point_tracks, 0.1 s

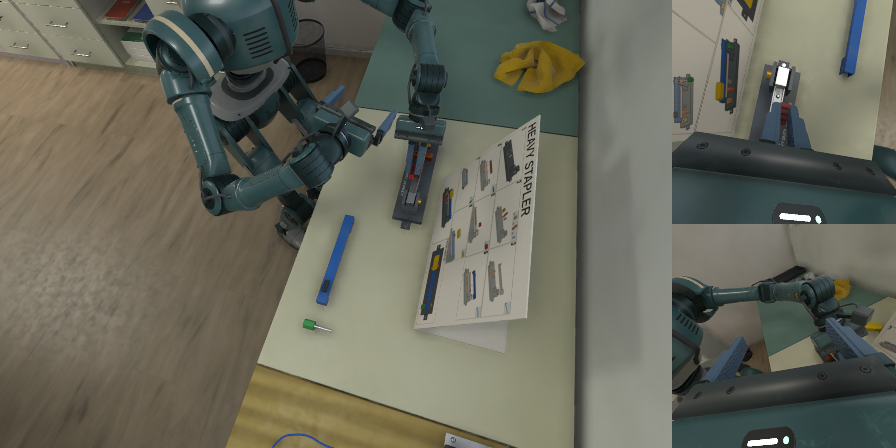R 60 -244 749, 49 -69 54, 86 47 -18, 110. L 191 -137 907, -7 87 49, -95 -20 23, 11. Base. Camera 851, -11 -47 -88
0: (335.8, 136.4, 0.684)
1: (336.8, 90.6, 0.761)
2: (392.9, 116.7, 0.737)
10: (421.1, 118.6, 0.848)
11: (405.9, 166.4, 0.911)
12: (418.3, 168.6, 0.904)
base: (0.000, 0.000, 0.000)

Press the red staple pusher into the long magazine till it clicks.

0: (335.8, 136.4, 0.684)
1: (336.8, 90.6, 0.761)
2: (392.8, 116.6, 0.737)
10: (423.5, 126.7, 0.856)
11: (410.5, 174.0, 0.917)
12: (418.6, 175.5, 0.912)
